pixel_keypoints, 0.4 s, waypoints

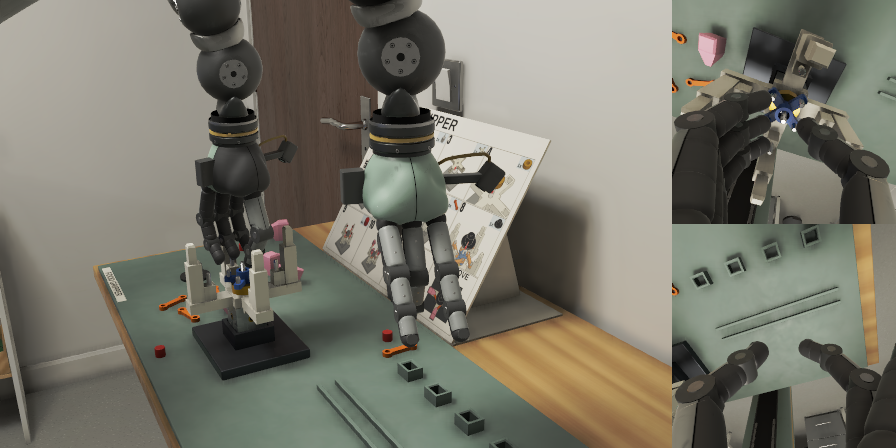R 66 71 717, 4 95 32, 19 31 -93, 26, tips 0 -23 145, 23 99 133, 0 21 147, -23 102 129. L -121 35 944, 1 93 36, 65 27 -71, 22, tips 0 20 145, 23 -19 147, 0 -19 147, -23 -19 146. Base. Camera 479, -4 -95 -32

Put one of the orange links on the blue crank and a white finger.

R564428500559592497570618503t500500499i500504496m500500500r500500500 L395346487411489485395480482t500500500i500500500m500500500r500500501 B500500500
